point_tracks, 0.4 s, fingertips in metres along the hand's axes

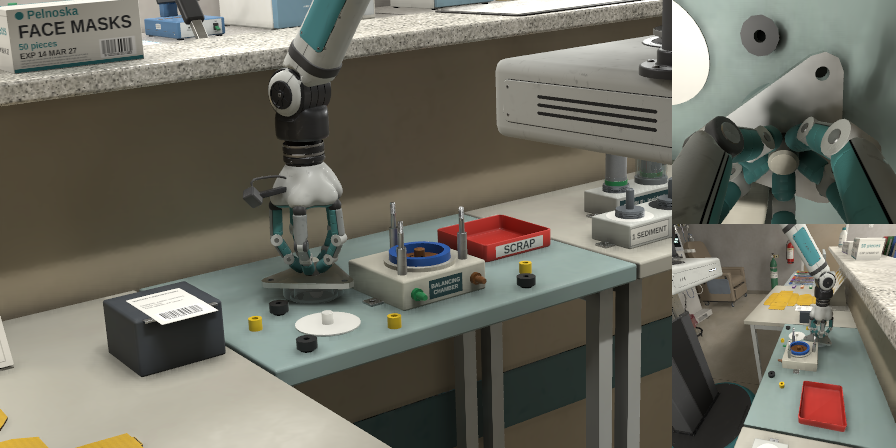R -36 55 1625, 6 96 26, 21 -27 94, 18, tips 0 -16 146, 15 -5 147, 10 14 146, -11 14 146, -17 -6 146. Base. Camera 532, -6 -96 -26
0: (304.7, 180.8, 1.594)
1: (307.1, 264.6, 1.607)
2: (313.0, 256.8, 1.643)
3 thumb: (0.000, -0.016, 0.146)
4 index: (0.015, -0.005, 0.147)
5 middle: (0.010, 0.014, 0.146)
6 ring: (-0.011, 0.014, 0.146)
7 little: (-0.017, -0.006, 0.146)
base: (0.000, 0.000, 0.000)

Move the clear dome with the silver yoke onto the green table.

0: (304.7, 181.6, 1.594)
1: (306.8, 265.7, 1.605)
2: (313.4, 257.1, 1.645)
3 thumb: (0.000, -0.019, 0.147)
4 index: (0.018, -0.006, 0.147)
5 middle: (0.012, 0.016, 0.147)
6 ring: (-0.013, 0.016, 0.146)
7 little: (-0.020, -0.007, 0.146)
